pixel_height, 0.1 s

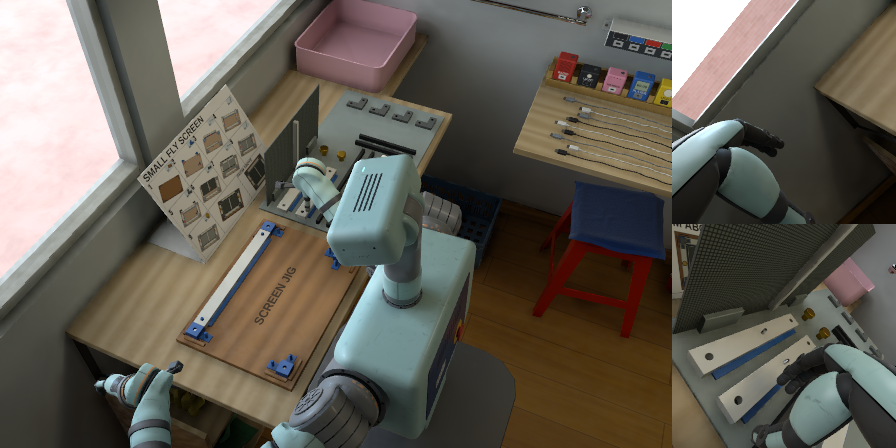R -74 1315 1247, -8 99 -7, 20 8 98, 45, tips 13 11 104, 17 68 105, 3 69 105. L -441 1254 620, -9 99 5, 90 10 -41, 81, tips 13 10 103, 18 -89 104, 3 -90 105. Base. Camera 1384, 0 75 66, 100 0 0

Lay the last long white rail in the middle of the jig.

R316194070502518499501t500500500i500500500m500500500 L125398130500500500500 B500500500
